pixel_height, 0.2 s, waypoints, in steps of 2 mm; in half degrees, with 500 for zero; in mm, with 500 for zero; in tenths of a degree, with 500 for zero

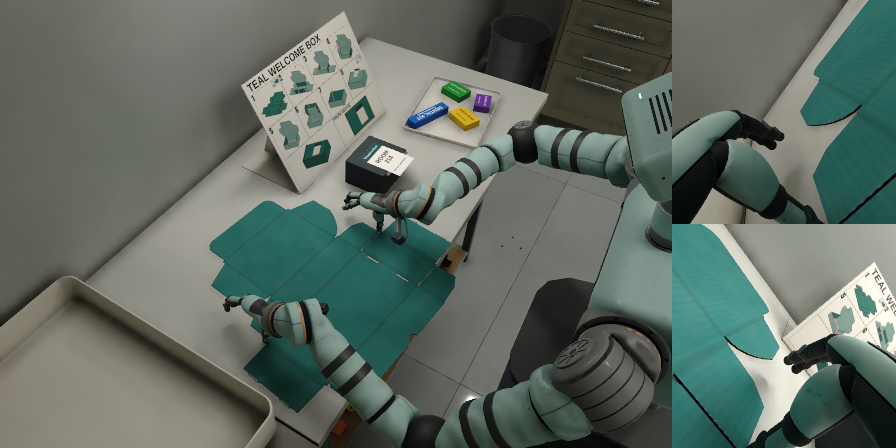R 60 990 934, -21 94 27, -80 -32 51, 81, tips 8 -6 104, 18 89 104, 3 90 105. L -180 989 646, -32 94 13, 74 33 -59, 81, tips 11 10 103, 18 -89 104, 3 -90 105. Base. Camera 1860, 0 73 68, 100 0 0

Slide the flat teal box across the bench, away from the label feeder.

R362219433500500501500t509491498i500500500m500500500 L259336434500491499500t502502500 B500500500
